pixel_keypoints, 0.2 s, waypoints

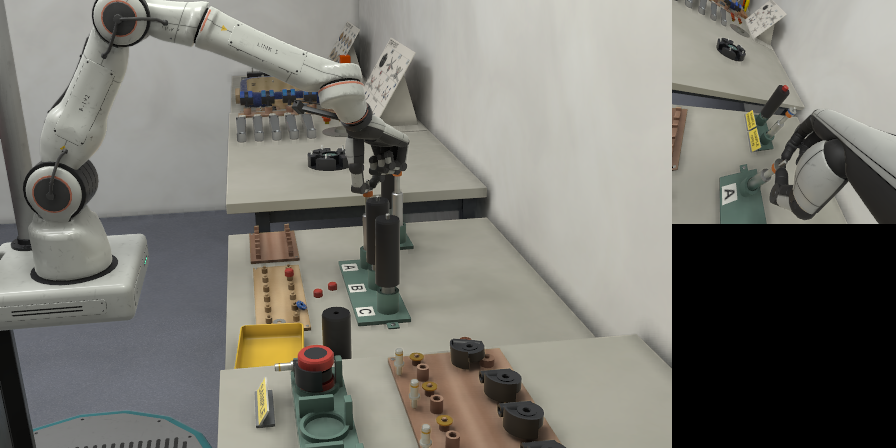R 76 -72 1652, 5 92 38, 56 -34 76, 5, tips 25 45 155, 26 82 157, 9 62 96, -14 58 86, -31 57 78. Base. Camera 701, -3 -94 -35

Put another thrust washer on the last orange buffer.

R532369500530452498538446501t500499500i499502500m500501500r500500500l501500500
